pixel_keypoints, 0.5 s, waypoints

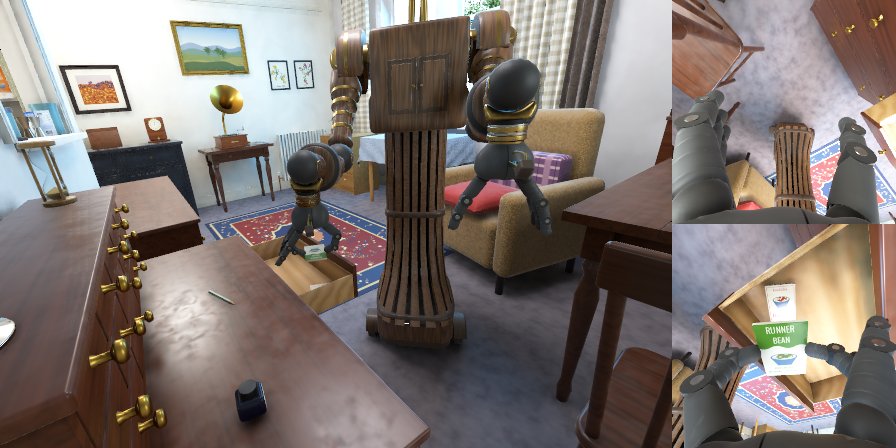R -55 77 803, 7 87 48, -99 13 -9, 46, tips 0 -34 131, 23 93 137, 0 30 132, -23 86 141. L 300 -4 575, 8 93 36, -97 0 23, 126, tips 0 76 145, 23 -74 147, 0 -74 147, -23 -74 147. Camera 1106, -8 -93 -36

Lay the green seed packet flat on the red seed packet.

R475511525490567522470571525t500503499i500500500m500495499r500500500 L666399500
